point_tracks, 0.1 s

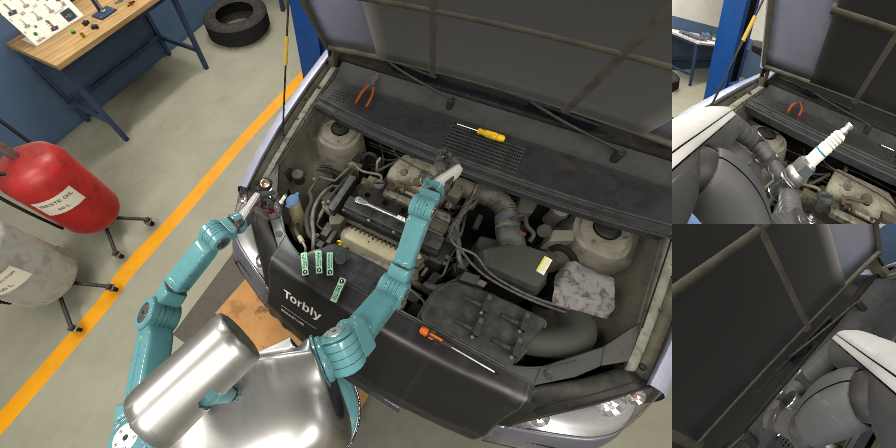R 338 -228 1002, -8 -83 56, 99 -10 -2, 0, tips 17 44 123, 17 52 124, 7 45 62. L -168 -55 998, 90 7 42, 13 90 -42, 2, tips 18 -34 106, 19 -57 107, 7 -45 63. Base. Camera 2006, -7 -48 -88
0: (452.2, 179.6, 0.936)
1: (438.4, 151.5, 1.002)
2: (444.7, 150.8, 1.002)
3: (0.017, 0.044, 0.123)
4: (0.017, 0.052, 0.124)
5: (0.007, 0.045, 0.062)
10: (242.9, 201.9, 0.948)
11: (282.0, 208.6, 0.994)
12: (281.6, 202.6, 1.003)
13: (0.018, -0.034, 0.106)
14: (0.019, -0.057, 0.107)
15: (0.007, -0.045, 0.063)
base: (0.000, 0.000, 0.000)

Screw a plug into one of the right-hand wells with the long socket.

0: (452.3, 179.5, 0.934)
1: (438.4, 151.4, 1.001)
2: (444.7, 150.7, 1.001)
3: (0.023, 0.077, 0.104)
4: (0.025, 0.018, 0.101)
10: (242.7, 202.0, 0.947)
11: (281.9, 208.4, 0.994)
12: (281.5, 202.9, 1.002)
13: (0.020, -0.040, 0.103)
14: (0.020, -0.050, 0.104)
